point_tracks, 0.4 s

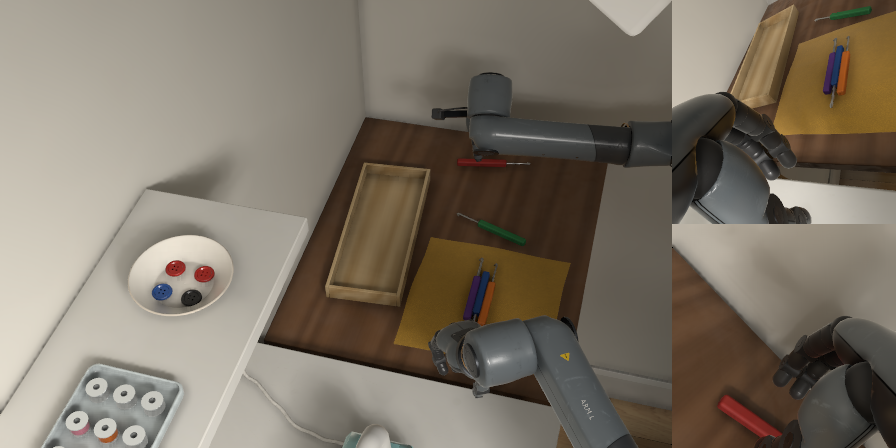R 271 -154 1824, 9 70 71, 11 -71 69, 44, tips 17 17 124, 26 77 125, 6 77 125, -15 78 121. L 195 218 1385, 9 69 72, 34 66 -67, 34, tips 16 -21 123, 26 -72 124, 6 -72 125, -15 -72 121. Base. Camera 1275, -8 -70 -71
0: (478.5, 92.0, 1.739)
1: (477.3, 153.3, 1.802)
2: (477.5, 131.3, 1.846)
3: (0.017, 0.017, 0.124)
4: (0.026, 0.077, 0.125)
5: (0.006, 0.077, 0.125)
6: (-0.015, 0.078, 0.121)
10: (471.0, 322.9, 1.299)
11: (478.1, 388.4, 1.367)
12: (461.7, 359.8, 1.403)
13: (0.016, -0.021, 0.123)
14: (0.026, -0.072, 0.124)
15: (0.006, -0.072, 0.125)
16: (-0.015, -0.072, 0.121)
base: (0.000, 0.000, 0.000)

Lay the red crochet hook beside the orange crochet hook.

0: (477.1, 99.1, 1.752)
1: (475.8, 158.2, 1.819)
2: (476.5, 139.3, 1.856)
3: (0.017, 0.023, 0.124)
4: (0.026, 0.072, 0.125)
5: (0.006, 0.072, 0.125)
6: (-0.015, 0.073, 0.121)
10: (471.0, 322.9, 1.299)
11: (477.9, 388.3, 1.367)
12: (461.7, 360.0, 1.403)
13: (0.016, -0.021, 0.124)
14: (0.026, -0.071, 0.125)
15: (0.006, -0.071, 0.124)
